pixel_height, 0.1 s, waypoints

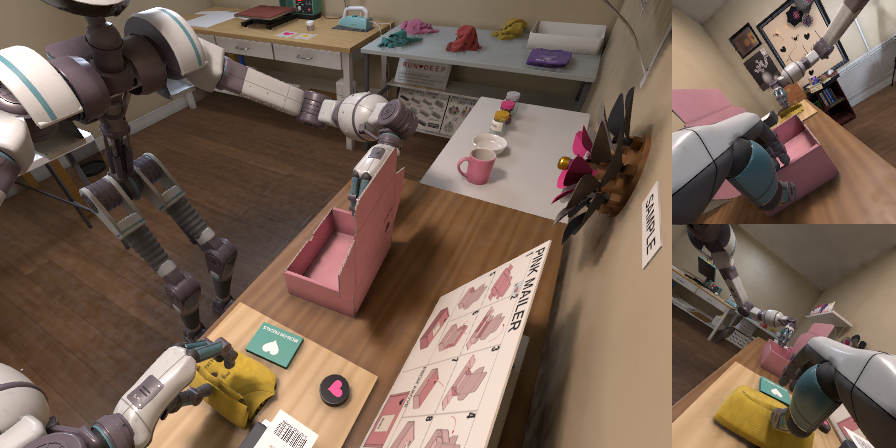R -255 613 297, 30 85 43, 48 -53 70, 38, tips 22 30 153, 30 87 155, 5 88 154. L 36 609 738, -16 93 -33, 43 37 83, 30, tips 21 -33 153, 30 -83 154, 6 -83 155. Base. Camera 698, -4 67 74, 100 6 0

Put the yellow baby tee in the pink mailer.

R207384069483500512491t500504500i500494500m500495500 L362207087501500499501t500500500i500500500m500500500 B500500500
